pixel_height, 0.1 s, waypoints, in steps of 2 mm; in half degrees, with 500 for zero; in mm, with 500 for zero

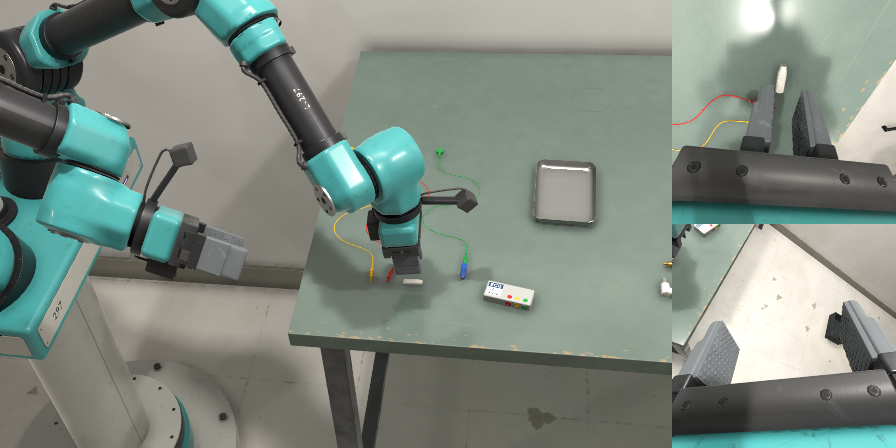R -199 767 738, 90 43 -10, 20 -60 -78, 94. L 17 996 926, 11 99 -6, -11 -5 -99, 20. Camera 1853, -7 70 71, 100 9 0

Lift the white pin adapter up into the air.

R231255543 L419274412507499512500
